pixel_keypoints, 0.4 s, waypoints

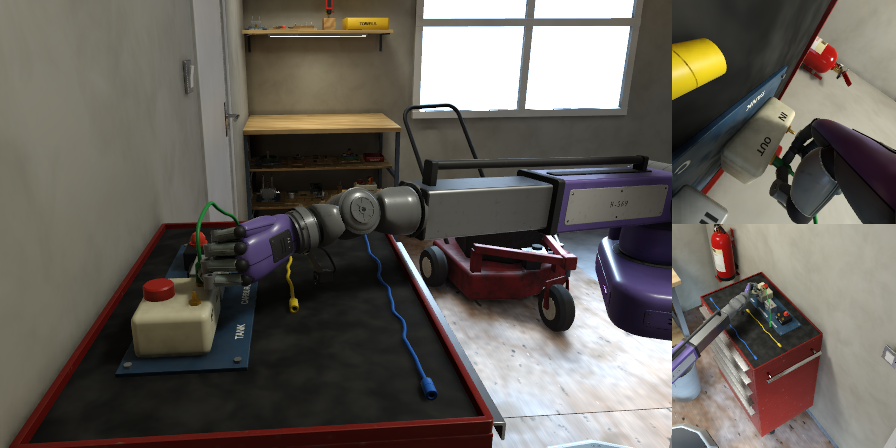R -184 58 727, -98 11 14, -10 32 -94, 0, tips 19 37 105, 19 56 103, 7 32 70, -8 29 63, -17 31 56. Camera 363, -1 -95 -31

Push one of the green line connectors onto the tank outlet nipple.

R447550500362558502355569497t500499500i500501500m500500500r500500500l500500500
